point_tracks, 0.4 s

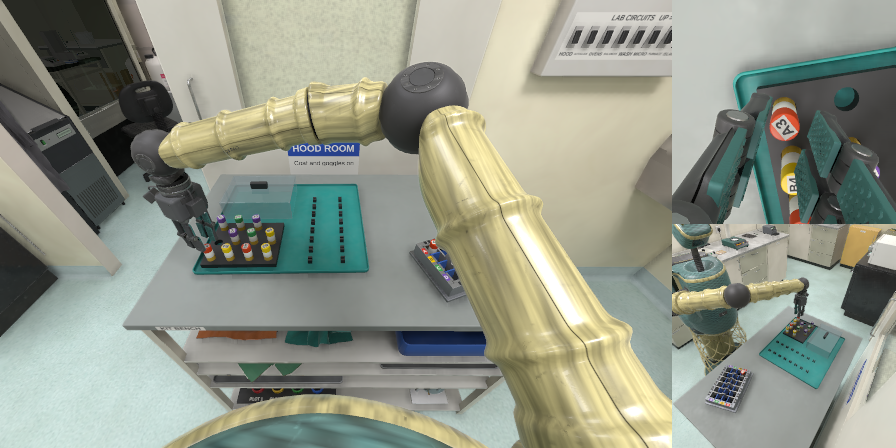R -341 35 648, 0 75 67, 42 -60 68, 30. Head 11 42. Camera 553, 0 -75 -66
0: (181.4, 198.6, 0.568)
1: (192.7, 243.3, 0.631)
2: (207.8, 230.8, 0.665)
head: (0.187, 0.726)

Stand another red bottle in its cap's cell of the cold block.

0: (183.7, 202.3, 0.576)
1: (194.6, 246.1, 0.639)
2: (209.5, 233.5, 0.673)
head: (0.188, 0.726)
